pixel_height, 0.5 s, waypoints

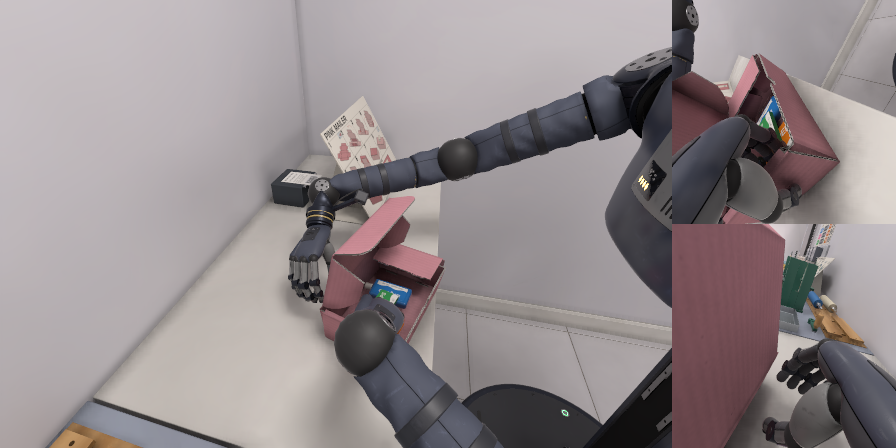R -41 489 475, 19 87 -46, -47 -32 -82, 42, tips 15 18 124, 22 75 125, 4 75 125, -12 75 122, -28 78 109. L 44 504 359, -25 94 25, -57 7 -82, 23, tips 16 -29 123, 21 -68 126, 4 -66 125, -12 -62 122, -28 -62 109. Base. Camera 543, -2 56 83, 100 4 0

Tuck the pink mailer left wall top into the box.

R324289054500500500499t500500500i500500500m501500500r500500500l500499500 L374350041496470506510t500506501i500494500m500494500r500494500l500494500 B500500500
